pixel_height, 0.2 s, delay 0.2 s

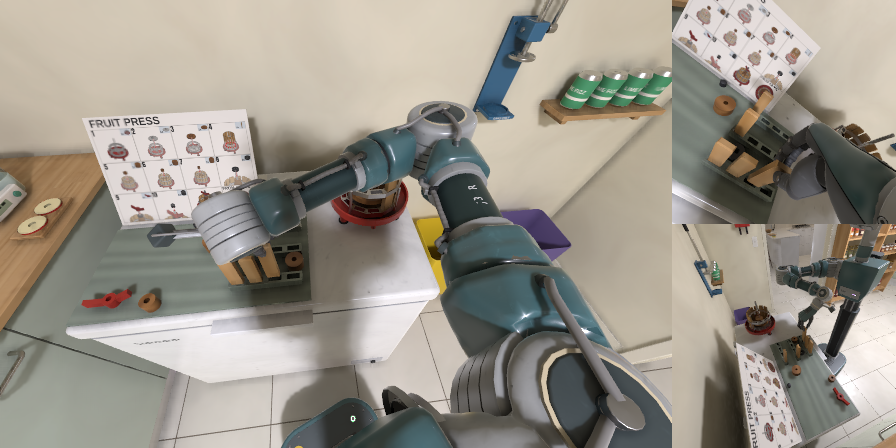R -153 434 294, 0 100 1, -12 -1 99, 7, tips 15 35 124, 23 57 126, 6 57 125, -10 40 61, -20 38 54. Base. Camera 600, 0 77 63, 100 0 0

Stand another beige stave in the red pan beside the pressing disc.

R259241184500500500493t502517494i498492497m500492496r500500500l501500500 B500500500
